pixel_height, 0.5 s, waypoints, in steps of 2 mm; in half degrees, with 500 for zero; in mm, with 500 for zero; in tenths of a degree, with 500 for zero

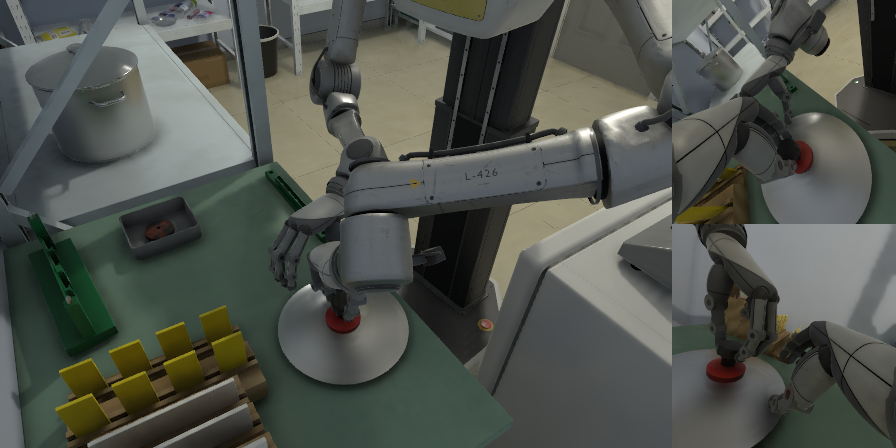R -48 588 529, -16 81 -56, -73 -48 -49, 62, tips 12 12 134, 25 90 136, 6 89 135, -11 90 131. L 7 568 463, -1 100 -1, 44 0 -90, 29, tips 15 -27 134, 26 -73 135, 7 -72 135, -11 -47 60. Base. Camera 1476, 0 66 75, 100 0 0

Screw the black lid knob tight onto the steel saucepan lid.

R307280442500500501507t499493500r500500500 L341300454500624499485t500476493i498512497m499509497r500501500 B500500500
